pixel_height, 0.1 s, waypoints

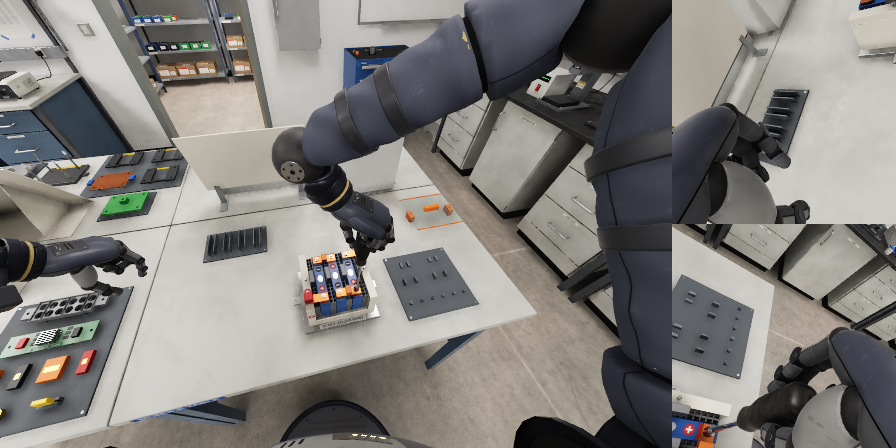R 56 371 286, 0 100 -3, 100 0 -5, 22, tips 14 26 124, 24 62 126, 7 64 125, -10 43 56, -22 42 51. L -418 432 238, 0 100 0, -53 0 -85, 19, tips 15 -23 125, 16 -70 125, 6 -43 74, -10 -40 66, -21 -39 59. Base. Camera 675, 0 74 67, 100 0 0

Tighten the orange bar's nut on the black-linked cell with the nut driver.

R363242303500527500484t503524492i498488496m499490496r500500500l500500500 L127280242500501499499t500500500i500500500m500499500r500500500l500500500 B500500500
